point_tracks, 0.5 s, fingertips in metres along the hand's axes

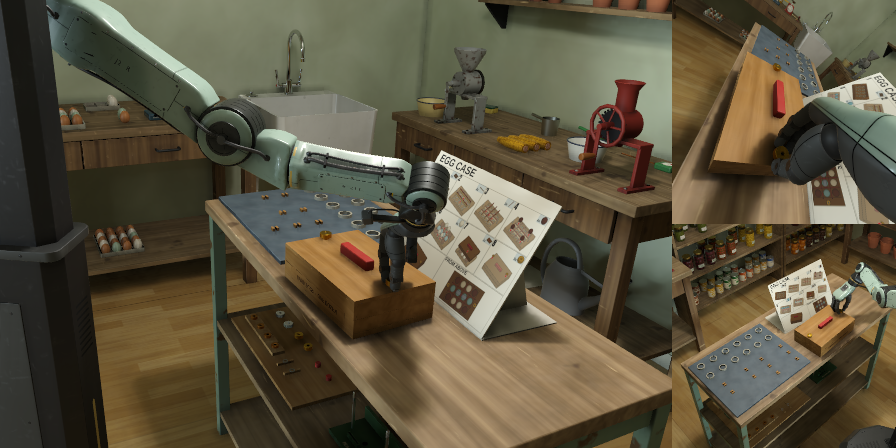R 113 107 1277, -3 93 37, -10 -37 92, 18, tips 19 38 149, 31 75 150, 8 75 150, -13 49 77. Base. Camera 674, 4 -93 -37
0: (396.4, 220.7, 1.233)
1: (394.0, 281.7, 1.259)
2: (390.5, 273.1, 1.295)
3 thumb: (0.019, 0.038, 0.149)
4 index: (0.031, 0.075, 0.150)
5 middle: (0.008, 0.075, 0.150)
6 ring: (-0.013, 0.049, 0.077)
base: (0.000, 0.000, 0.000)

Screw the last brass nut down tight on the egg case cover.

0: (396.6, 220.0, 1.233)
1: (392.2, 279.0, 1.267)
2: (392.2, 274.2, 1.287)
3 thumb: (0.024, 0.075, 0.133)
4 index: (0.028, 0.055, 0.143)
5 middle: (0.007, 0.058, 0.141)
6 ring: (-0.013, 0.049, 0.072)
